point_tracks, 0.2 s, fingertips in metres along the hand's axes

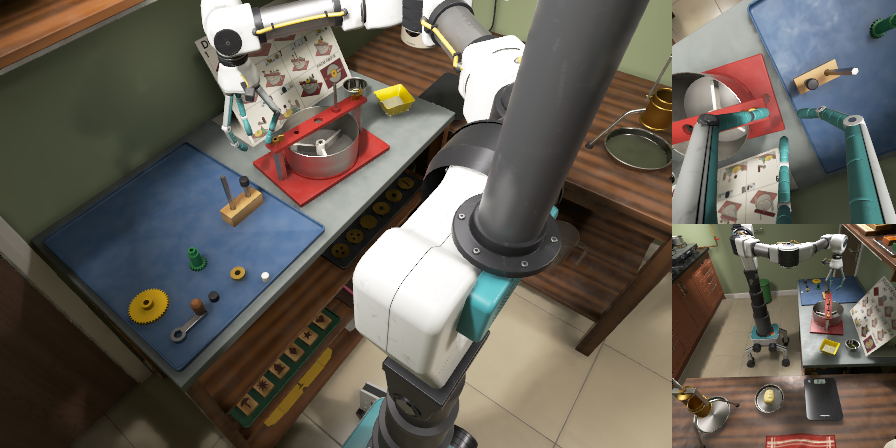R -192 -198 1053, 5 63 77, -100 -4 9, 50, tips 0 -33 200, 26 15 199, -27 15 200. Base. Camera 1677, -5 -63 -78
0: (241.8, 94.0, 0.960)
1: (267.2, 138.3, 1.050)
2: (237.9, 137.8, 1.056)
3 thumb: (0.000, -0.033, 0.200)
4 index: (0.026, 0.015, 0.199)
5 middle: (-0.027, 0.015, 0.200)
base: (0.000, 0.000, 0.000)

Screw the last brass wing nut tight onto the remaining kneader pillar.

0: (242.1, 89.2, 0.970)
1: (266.5, 133.3, 1.060)
2: (238.6, 133.2, 1.065)
3 thumb: (0.000, -0.028, 0.199)
5 middle: (-0.026, 0.015, 0.200)
